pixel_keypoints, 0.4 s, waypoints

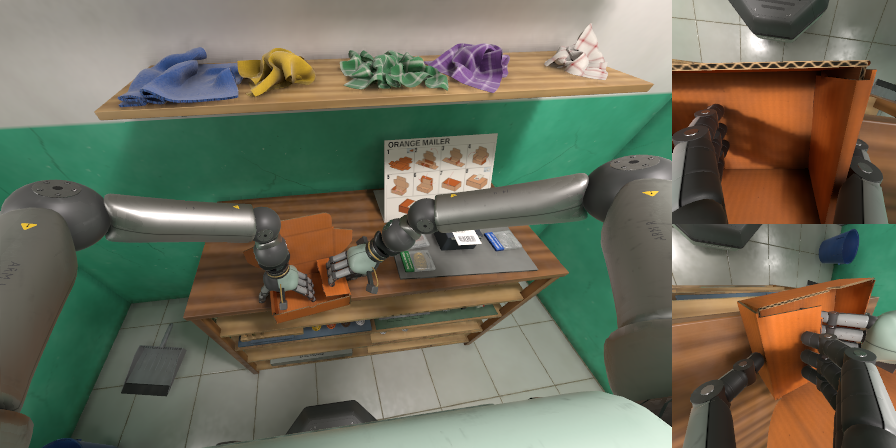R 13 150 708, -56 54 63, -81 -21 -55, 42, tips 0 -32 145, 23 28 147, 0 27 147, -23 27 147. L -146 213 737, 1 66 75, -99 13 -10, 126, tips 0 75 145, 23 -74 147, 0 -74 147, -23 -74 147. Base. Head -7 48. Camera 1507, 0 -67 -74

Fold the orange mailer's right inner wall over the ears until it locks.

R516551486509578500492580519t500506499i500497499m500496499r500497499 L447580512428614505474607510t500499501i500513505m500507503r500503501 B500500500
